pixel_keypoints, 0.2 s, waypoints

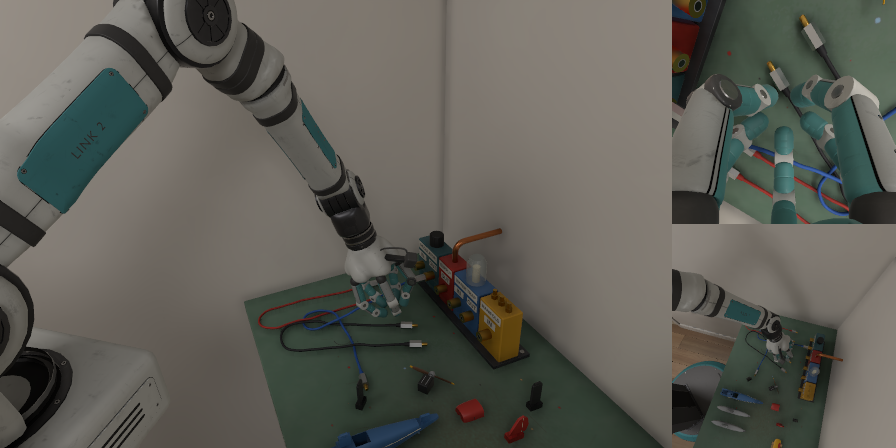R 107 153 946, 40 82 41, -91 31 28, 29, tips 0 -22 146, 21 -7 146, 14 18 147, -13 18 147, -22 -7 147. Base. Camera 662, -9 -87 -48

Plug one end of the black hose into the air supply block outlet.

R553558510579631514551635514t500500500i500500500m500500500r500501500l500500500 B500500500
